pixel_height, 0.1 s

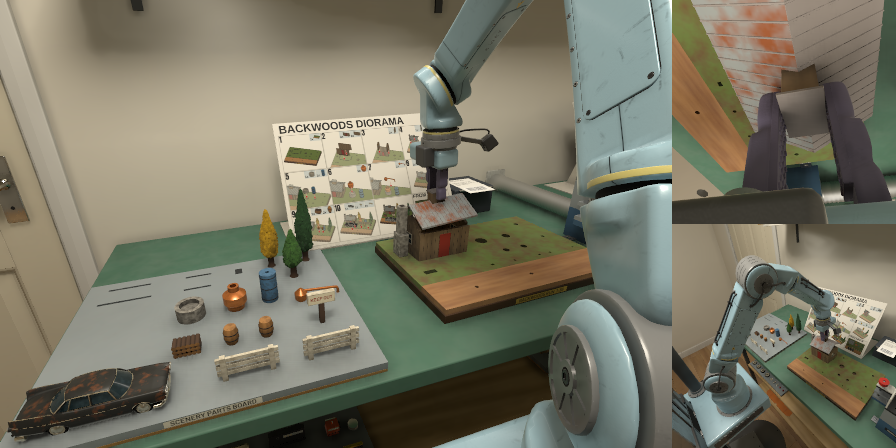R 191 219 659, 6 100 2, -32 0 95, 21. Base. Camera 370, -1 39 92, 100 3 0

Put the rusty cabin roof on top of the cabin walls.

R438192150500500500495
